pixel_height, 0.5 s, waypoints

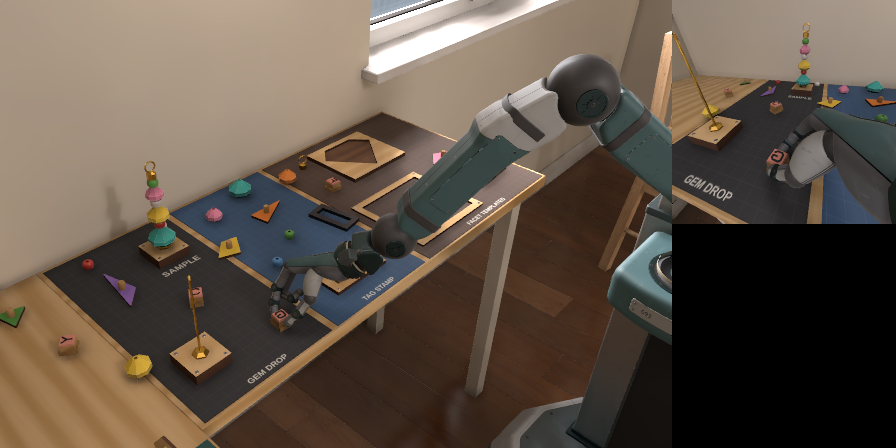R -83 761 829, -46 74 -49, -73 1 69, 11, tips 15 29 124, 15 65 125, 7 44 73. Base. Camera 784, 1 57 82, 100 -1 0

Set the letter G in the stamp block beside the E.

R281313023547454473489t501506499i501495499m500500496 B500500500
